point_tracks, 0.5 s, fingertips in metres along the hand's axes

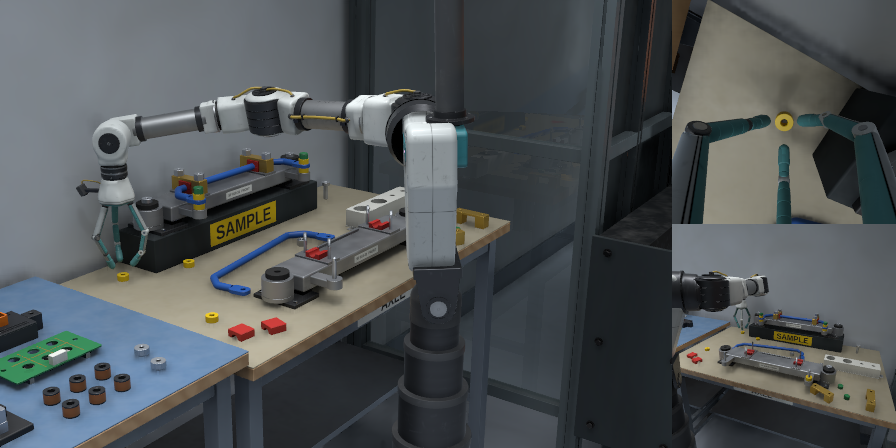R -502 86 2190, 0 95 32, 63 -25 74, 40, tips 0 -26 200, 23 13 199, -23 13 200. Base. Camera 1648, 0 -95 -32
0: (116.6, 211.0, 2.152)
1: (110.4, 263.4, 2.168)
2: (130.7, 256.2, 2.212)
3 thumb: (0.000, -0.026, 0.200)
4 index: (0.023, 0.013, 0.199)
5 middle: (-0.023, 0.013, 0.200)
base: (0.000, 0.000, 0.000)

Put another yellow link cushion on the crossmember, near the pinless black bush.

0: (117.5, 211.9, 2.153)
1: (111.1, 264.3, 2.169)
2: (131.5, 257.1, 2.213)
3 thumb: (0.000, -0.027, 0.200)
4 index: (0.023, 0.013, 0.200)
